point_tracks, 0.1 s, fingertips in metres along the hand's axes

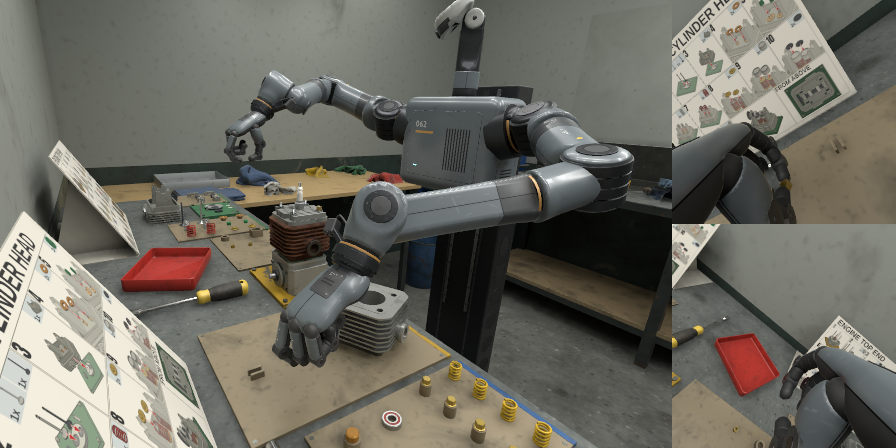R -243 -163 982, -3 95 30, -83 14 -54, 9, tips 17 28 107, 26 64 109, 6 43 74, -13 40 67. L -34 185 497, -2 95 30, 73 -19 66, 0, tips 17 -35 107, 25 -55 109, 6 -45 64, -14 -42 56. Base. Camera 379, 4 -95 -29
0: (241.8, 114.9, 0.946)
1: (249.0, 161.6, 0.990)
2: (238.5, 162.1, 0.974)
3 thumb: (0.017, 0.028, 0.107)
4 index: (0.026, 0.064, 0.109)
5 middle: (0.006, 0.043, 0.074)
6 ring: (-0.013, 0.040, 0.067)
10: (310.4, 279.7, 0.461)
11: (315.6, 357.5, 0.503)
12: (304.1, 364.0, 0.490)
13 thumb: (0.017, -0.035, 0.107)
14 index: (0.025, -0.055, 0.109)
15 middle: (0.006, -0.045, 0.064)
16 ring: (-0.014, -0.042, 0.056)
base: (0.000, 0.000, 0.000)

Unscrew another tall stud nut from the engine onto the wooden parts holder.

0: (241.9, 115.0, 0.947)
1: (249.1, 161.6, 0.990)
2: (238.6, 162.2, 0.974)
3 thumb: (0.018, 0.027, 0.107)
6 ring: (-0.013, 0.040, 0.066)
10: (310.7, 303.0, 0.471)
11: (315.0, 377.3, 0.514)
12: (303.7, 384.0, 0.501)
13 thumb: (0.019, -0.041, 0.105)
14 index: (0.024, -0.049, 0.105)
16 ring: (-0.013, -0.042, 0.056)
